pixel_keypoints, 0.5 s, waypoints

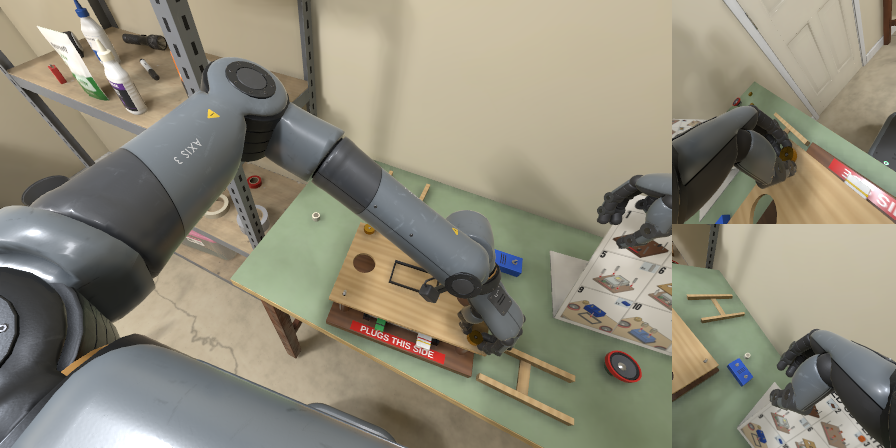R 450 7 478, 1 61 79, 8 -79 61, 30, tips 17 24 123, 26 70 124, 6 70 125, -13 40 67. L 259 205 552, 1 60 80, -73 -54 41, 15, tips 17 -30 123, 25 -64 124, 6 -60 123, -13 -42 56. Base. Camera 1493, 0 -60 -80

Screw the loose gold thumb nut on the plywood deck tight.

R846421504788525500771485506t500500500i500499500m500500500r500500500 L668630502637658499640673503t502477491i499513496m500508496r500500500 B500500500
